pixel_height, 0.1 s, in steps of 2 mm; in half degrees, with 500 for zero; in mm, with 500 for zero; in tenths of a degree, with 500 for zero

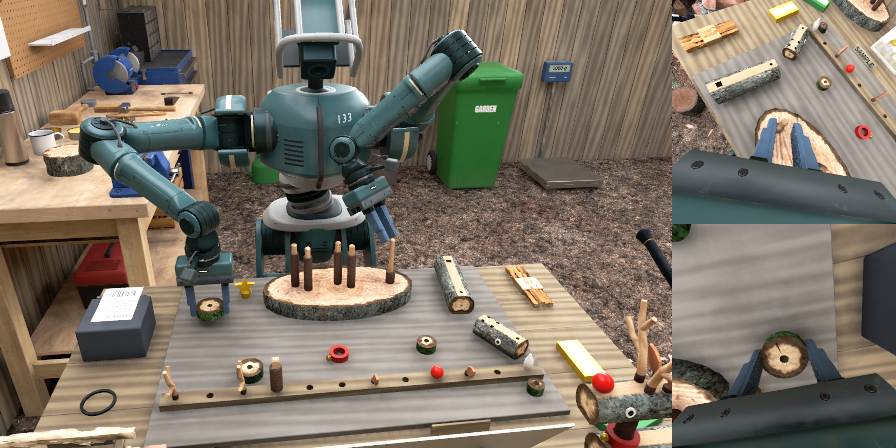R -261 662 898, 0 100 -1, -99 0 -13, 57. L 118 541 1008, 46 81 -37, -63 0 -78, 21. Base. Camera 1556, 0 46 89, 100 -1 0

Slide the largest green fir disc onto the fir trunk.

R228300457500500500490 L392225518503506503500 B500500500
